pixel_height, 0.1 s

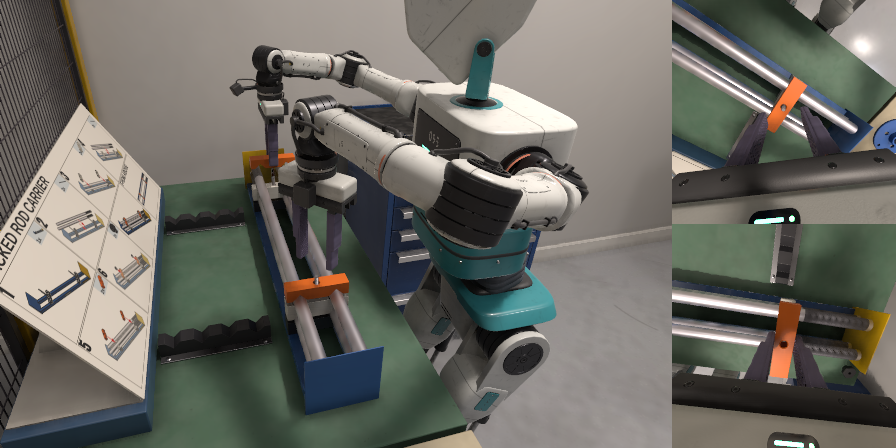R -164 498 1173, -1 100 0, -28 0 96, 29. L -26 483 692, 0 100 0, 84 0 -54, 54. Base. Camera 670, 1 51 86, 100 -2 0

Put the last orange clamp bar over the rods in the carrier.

R271159168500500500490 L316255187
